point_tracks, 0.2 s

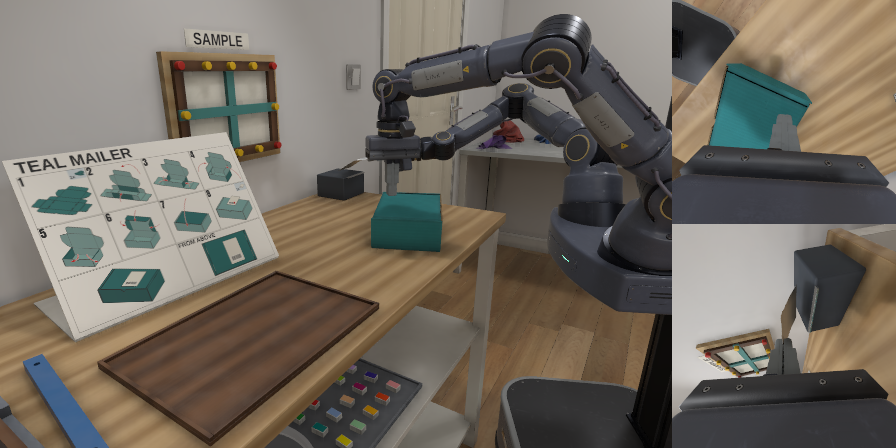R 110 -208 1376, -98 14 13, 16 96 22, 0. L 125 -77 994, 2 95 32, -99 7 -12, 0. Base. Camera 380, -2 -95 -32
0: (408.7, 150.2, 1.360)
1: (369.6, 153.1, 1.374)
2: (370.6, 159.5, 1.378)
10: (391.5, 135.0, 0.955)
11: (386.2, 189.0, 0.993)
12: (394.8, 188.5, 0.995)
base: (0.000, 0.000, 0.000)

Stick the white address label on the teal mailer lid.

0: (418.6, 146.0, 1.325)
1: (378.5, 149.3, 1.334)
2: (379.4, 156.0, 1.338)
10: (391.4, 134.9, 0.956)
11: (386.1, 188.9, 0.993)
12: (394.8, 188.4, 0.995)
